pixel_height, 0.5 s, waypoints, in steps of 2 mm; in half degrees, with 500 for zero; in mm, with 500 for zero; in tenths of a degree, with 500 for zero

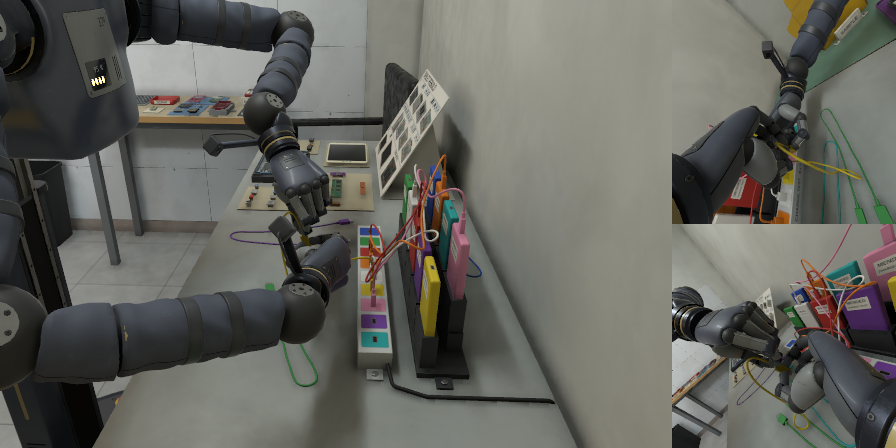R -48 394 738, -46 24 85, 86 -12 49, 0, tips 17 36 106, 19 56 108, 6 45 62, -10 42 56, -22 42 51. L -46 375 732, 26 95 -16, -36 25 90, 0, tips 17 -37 106, 19 -52 109, 7 -44 65, -10 -41 58, -22 -41 53. Base. Camera 1265, 0 44 90, 100 -1 0

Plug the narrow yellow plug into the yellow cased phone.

R305244436500500500505t500496500i500504500m500499501r500500500l501499501 L306234445500500500500t504475482i506523480m500499497r500499499l500499499 B500500500
